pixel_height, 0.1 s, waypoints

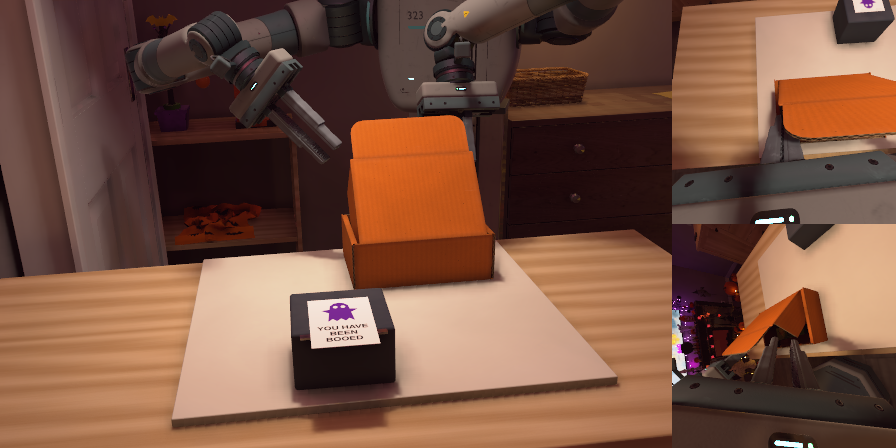R -26 266 1076, 68 67 -28, -63 74 24, 22. L 200 329 1070, 4 87 -50, -99 -5 -16, 2. Base. Camera 470, -1 35 94, 100 4 0

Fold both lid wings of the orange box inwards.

R328140219532500454500 L465181141501500500498 B500501500
